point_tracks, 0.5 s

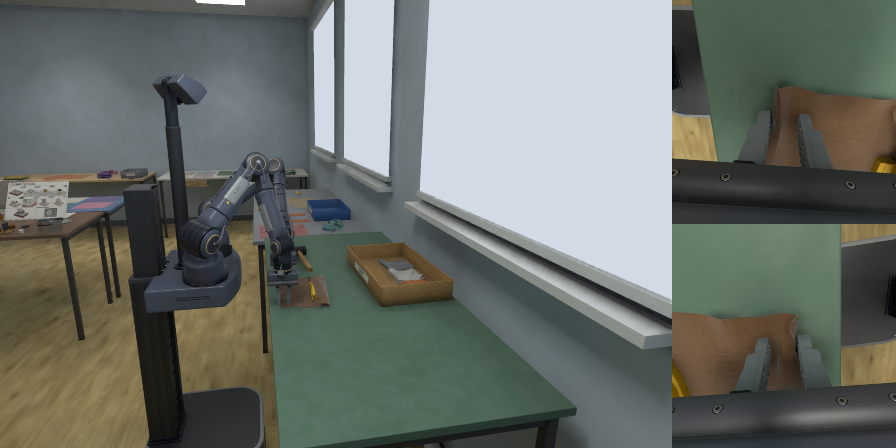R -200 296 1558, 0 97 25, -99 3 -14, 26. L -225 242 1769, 0 97 25, 99 -4 13, 25. Base. Camera 688, 0 -97 -25
0: (282.0, 270.9, 1.528)
1: (288.9, 300.0, 1.561)
2: (276.8, 300.7, 1.554)
10: (282.3, 252.4, 1.739)
11: (288.5, 278.3, 1.772)
12: (278.0, 278.9, 1.766)
base: (0.000, 0.000, 0.000)

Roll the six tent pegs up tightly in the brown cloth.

0: (283.3, 271.2, 1.530)
1: (289.3, 300.3, 1.561)
2: (279.1, 300.9, 1.556)
10: (283.6, 253.0, 1.739)
11: (288.8, 278.9, 1.773)
12: (280.0, 279.3, 1.768)
